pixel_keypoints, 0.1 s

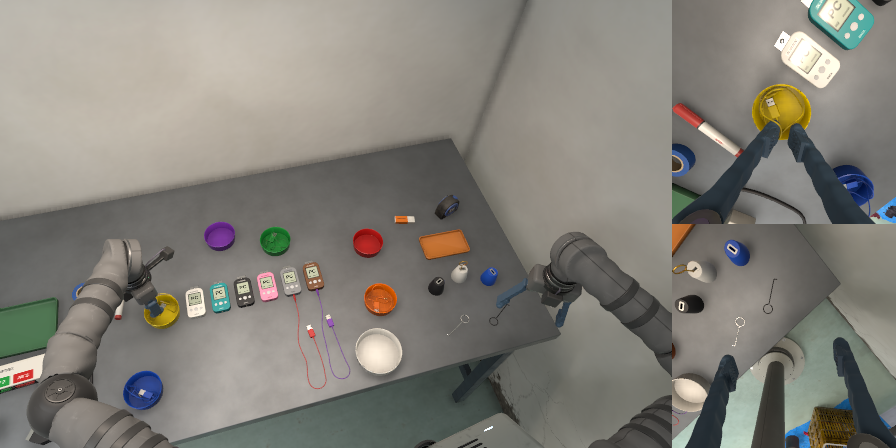R 460 204 1136, -4 56 83, 94 29 -16, 124. L -466 213 1225, -4 56 83, 65 65 -40, 12. Camera 1227, 4 -56 -83

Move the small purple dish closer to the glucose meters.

R712593500 L303589495320627495314614495
